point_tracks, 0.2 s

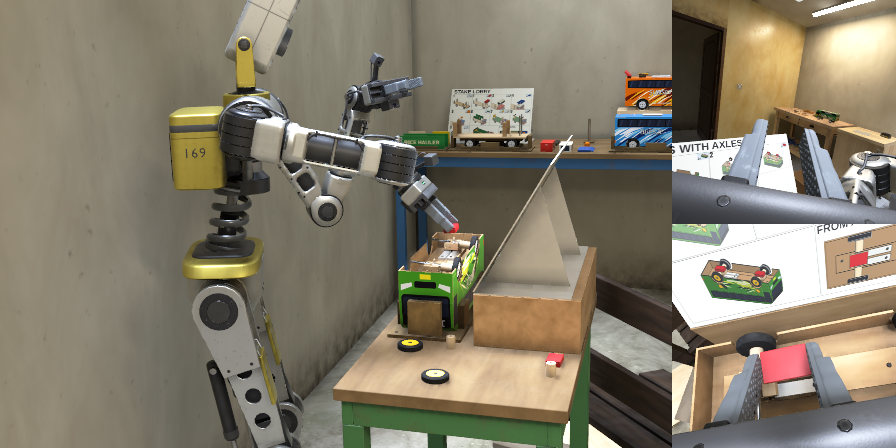R 259 -2 2123, 70 71 -4, -30 24 -92, 41. L 172 -321 2135, 54 -6 -84, -81 23 -53, 31. Base. Camera 665, -4 -97 -22
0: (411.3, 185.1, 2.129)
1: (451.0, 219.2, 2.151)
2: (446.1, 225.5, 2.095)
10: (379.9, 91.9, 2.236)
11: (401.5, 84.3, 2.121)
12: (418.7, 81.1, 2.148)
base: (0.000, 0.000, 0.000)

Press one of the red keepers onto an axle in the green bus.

0: (415.0, 182.3, 2.163)
1: (451.0, 219.3, 2.182)
2: (446.4, 224.1, 2.135)
10: (379.9, 91.8, 2.236)
11: (401.4, 84.3, 2.121)
12: (418.6, 81.0, 2.148)
